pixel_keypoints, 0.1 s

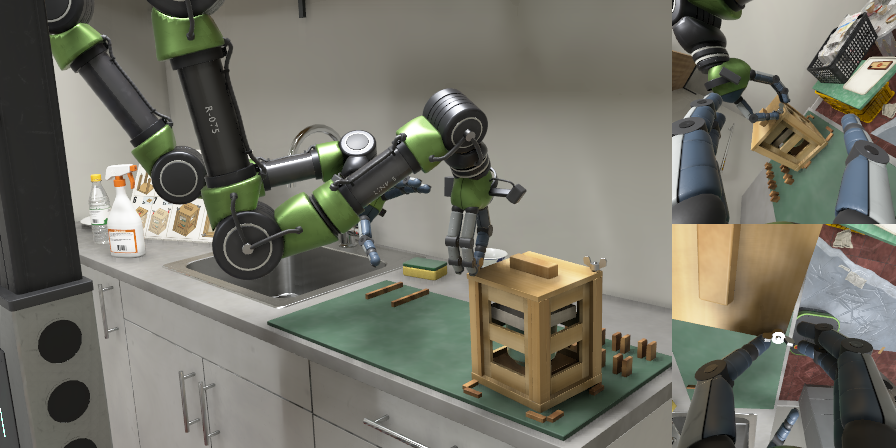R 214 59 1172, 2 98 18, -55 16 -82, 29, tips 0 -24 145, 12 22 147, -12 22 147. L 103 -3 1268, 43 32 -85, -52 85 6, 126, tips 0 75 145, 12 -74 147, -12 -74 147. Base. Camera 559, -5 -97 -23

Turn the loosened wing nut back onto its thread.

R639443495646551495627560497t500500500i500500500m500500500 L527465500i500500500m500500500 B500500500
